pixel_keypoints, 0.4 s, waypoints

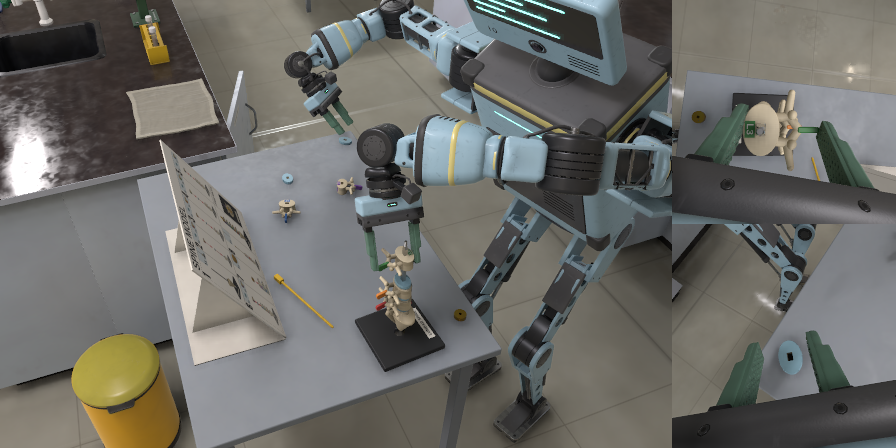R 23 -277 1784, 61 75 27, -46 61 -65, 43. L 107 64 1147, 13 96 23, -97 17 -17, 67. Base. Camera 1057, -2 -74 -67

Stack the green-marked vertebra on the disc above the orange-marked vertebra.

R481301500 L549478521537578522577566520
